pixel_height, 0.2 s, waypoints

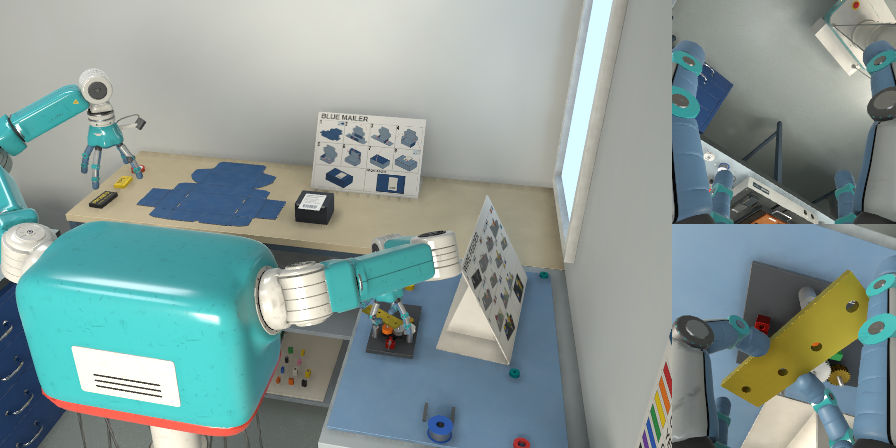R 126 1077 1399, -1 100 -1, 68 1 74, 31, tips 0 -22 111, 80 0 120, 0 22 111, -75 0 122. L -546 689 1474, 0 100 0, 98 0 -22, 126, tips 0 73 123, 73 0 123, 0 -73 123, -73 0 123. Base. Camera 1175, 0 49 87, 100 0 0

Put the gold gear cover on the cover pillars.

R394314090500448500485t500512492i504500498m500482489r500500500 L110171486500500500500 B500500500
